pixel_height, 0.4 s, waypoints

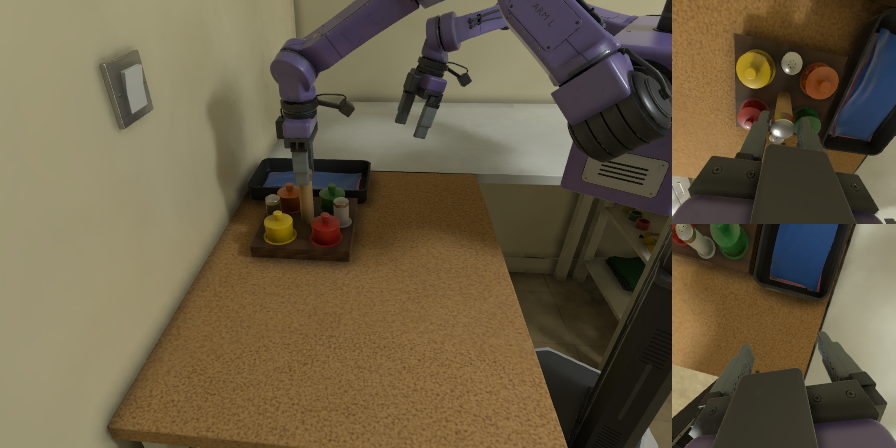R 169 369 986, -29 95 -10, -31 0 95, 92. L -75 389 787, 0 100 0, 12 0 99, 42. Base. Camera 532, -1 55 84, 100 3 0

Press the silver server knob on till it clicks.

R410125164 L303172143500500500496 B500500500
